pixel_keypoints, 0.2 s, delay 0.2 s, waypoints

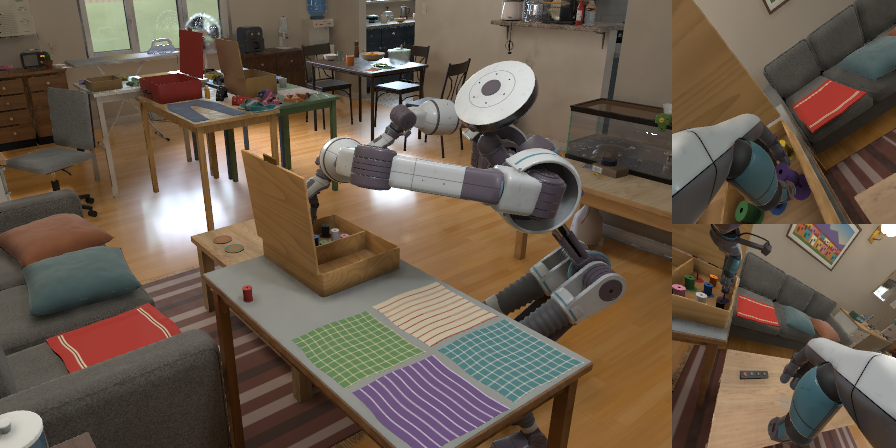R 154 -195 2394, 3 92 40, -100 6 -8, 59, tips 21 18 153, 30 97 155, 6 97 155. L -106 -3 2081, 2 92 39, 82 -24 52, 22, tips 21 -37 153, 30 -79 154, 6 -78 154. Base. Camera 915, -3 -92 -40

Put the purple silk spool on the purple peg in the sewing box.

R537382500545425500529427500t500500500i500499500m500500500 L467453502473500500465503504t502497499i500503499m500501500 B500500500
